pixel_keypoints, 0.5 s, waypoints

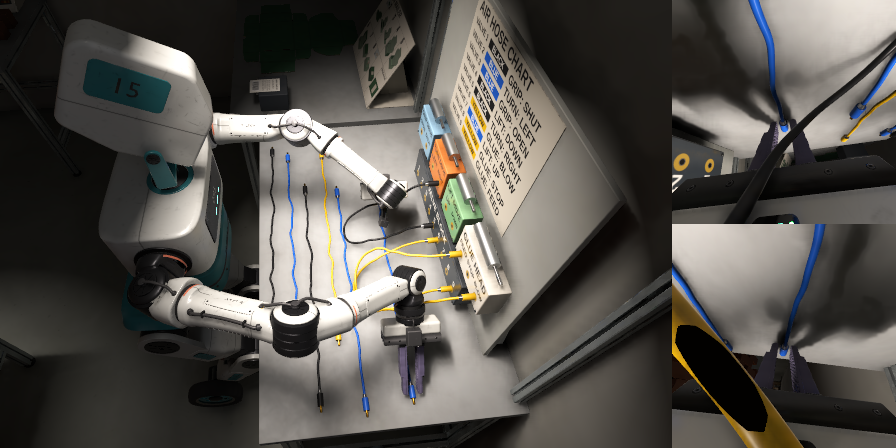R 177 380 981, 6 98 17, 100 -7 5, 22. L 128 -120 1336, -6 -17 98, -100 6 -5, 22. Base. Camera 1037, 0 -58 -82

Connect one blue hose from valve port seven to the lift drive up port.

R573669501571742501578741500 L545448501535443502542443501 B500500500
